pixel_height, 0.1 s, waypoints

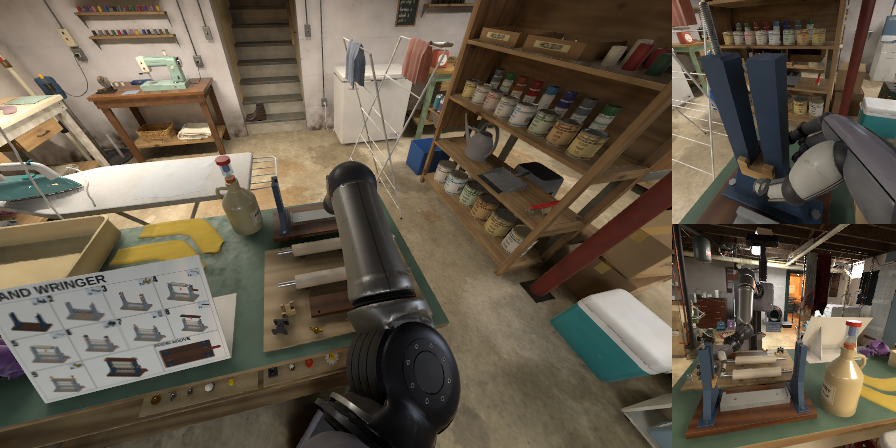R 62 559 692, -15 64 76, 98 1 19, 28, tips 13 11 104, 13 67 105, 5 37 62, -8 34 55. Base. Head -56 46. Camera 683, 0 72 70, 100 0 0

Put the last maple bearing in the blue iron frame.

R351198134499500499501t500500500i500500500m500500501r500500499 B500499500 E504500
